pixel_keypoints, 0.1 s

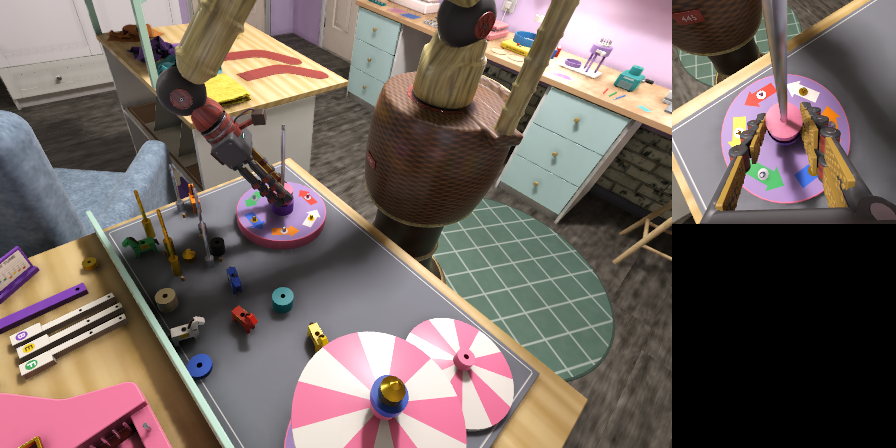R -127 -79 810, 52 55 65, 12 70 -70, 44. Camera 618, 12 -71 -70

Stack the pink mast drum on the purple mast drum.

R407393500443430506443463494
